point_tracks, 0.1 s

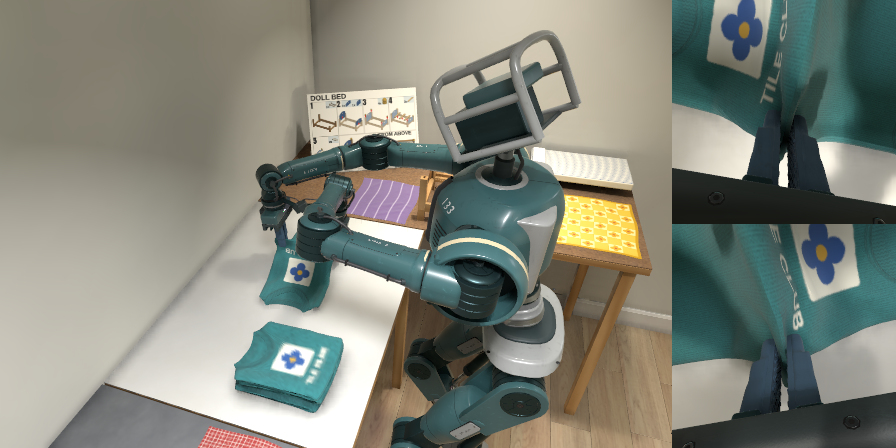R -152 49 1408, 12 83 55, -28 56 -78, 7. L -26 64 1377, -16 76 63, 26 -59 77, 8. Base. Camera 1732, -3 -81 -59
0: (274.3, 204.8, 1.342)
1: (284.0, 237.2, 1.419)
2: (280.6, 242.7, 1.398)
10: (332.2, 212.9, 1.301)
11: (327.1, 242.7, 1.388)
12: (324.4, 248.8, 1.366)
base: (0.000, 0.000, 0.000)

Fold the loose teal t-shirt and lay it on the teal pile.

0: (273.4, 198.3, 1.330)
1: (283.2, 231.5, 1.406)
2: (279.9, 236.8, 1.385)
10: (331.9, 206.4, 1.289)
11: (326.7, 237.1, 1.374)
12: (324.2, 242.7, 1.355)
